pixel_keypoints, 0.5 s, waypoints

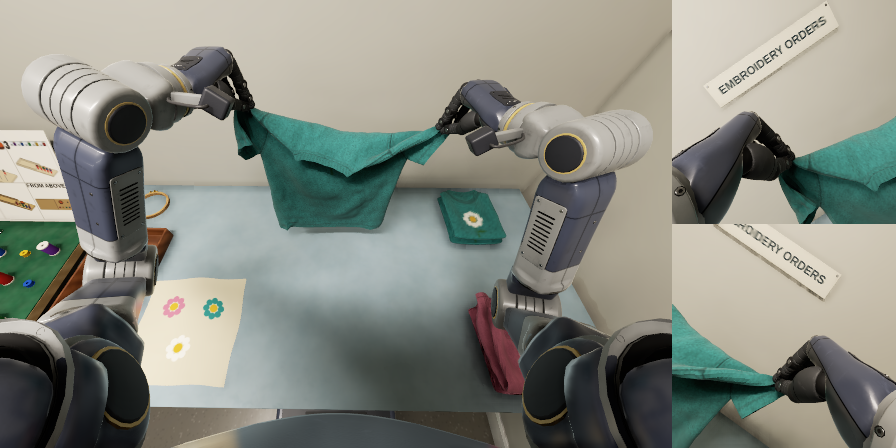R 207 -187 472, -20 4 98, -14 -99 1, 0, tips 14 42 125, 22 49 125, 3 52 126, -12 47 122, -27 48 109. L -158 -215 437, 20 3 98, -15 99 -1, 0, tips 11 -42 124, 21 -46 124, 4 -54 126, -13 -47 121, -28 -49 109. Base. Head 0 55. Camera 733, 0 -57 -82

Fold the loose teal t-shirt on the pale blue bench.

R659295509608357506606342507t503517494i498490496m501494497r500500500l500500500 L362243511410326508413305508t505484494i499506497m501508497r500500500l500500500 B500500500 E499500
